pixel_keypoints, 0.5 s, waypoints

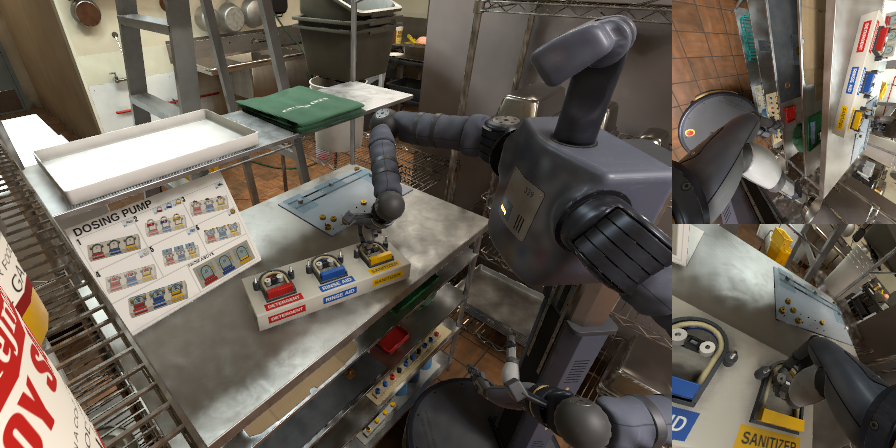R 87 68 1136, 1 84 54, -31 -51 80, 4, tips 15 33 124, 16 59 125, 7 45 63, -10 43 56, -22 41 51. L 318 268 796, 8 -51 86, 50 -72 -48, 96, tips 15 12 123, 21 -106 124, 4 -106 125, -13 -107 122, -28 -104 102. Base. Camera 771, -1 -83 -56

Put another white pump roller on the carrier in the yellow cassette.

R530482501529537504527532498t501509497i501491497m500500500r500500500l501500501 B500500500
